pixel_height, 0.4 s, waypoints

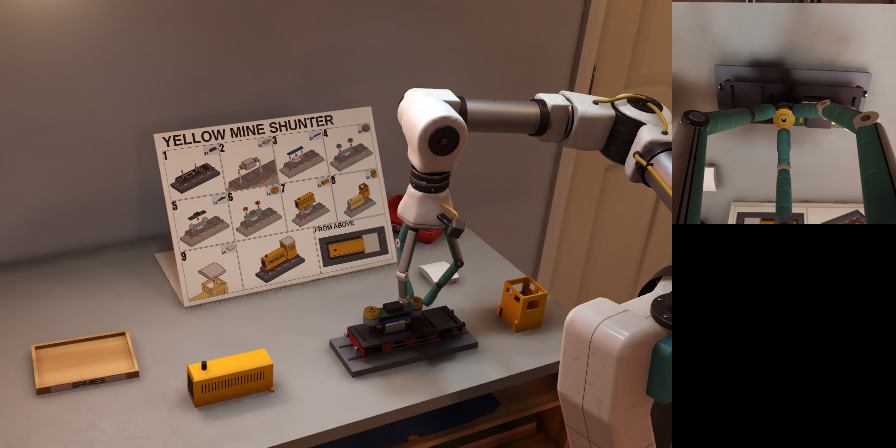R 171 783 1185, 0 100 0, -100 0 6, 22, tips 0 -17 200, 15 8 200, -15 9 200. Camera 878, 3 48 88, 100 -5 0

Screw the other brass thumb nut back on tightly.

R415297095500534500483t500511496i486492495m514492495
